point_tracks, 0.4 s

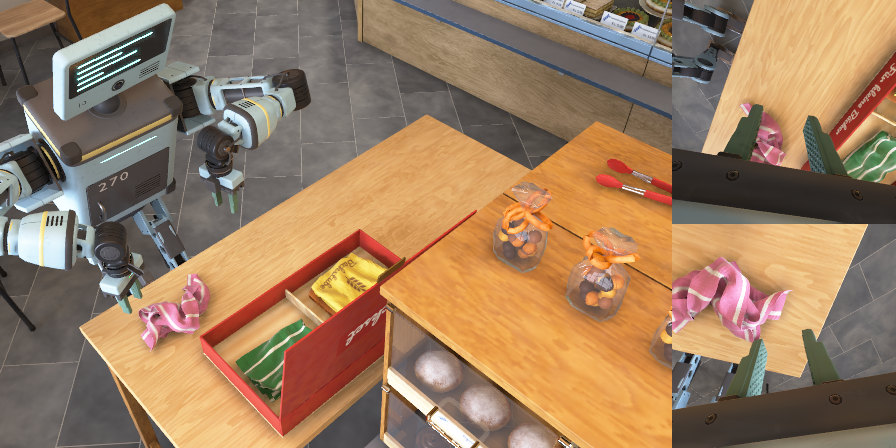R -500 190 1610, 1 72 70, -30 67 -68, 39. L -298 -53 1785, 1 72 69, 84 36 -40, 44. Base. Camera 1433, -2 -72 -69
0: (119.4, 267.6, 1.526)
1: (137.3, 291.6, 1.630)
2: (125.0, 309.5, 1.590)
10: (219.4, 169.1, 1.702)
11: (234.7, 207.7, 1.772)
12: (216.3, 199.4, 1.798)
base: (0.000, 0.000, 0.000)

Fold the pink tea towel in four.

0: (122.5, 273.3, 1.540)
1: (137.2, 296.4, 1.644)
2: (130.6, 315.1, 1.602)
10: (219.3, 169.0, 1.702)
11: (234.6, 207.5, 1.772)
12: (216.2, 199.3, 1.798)
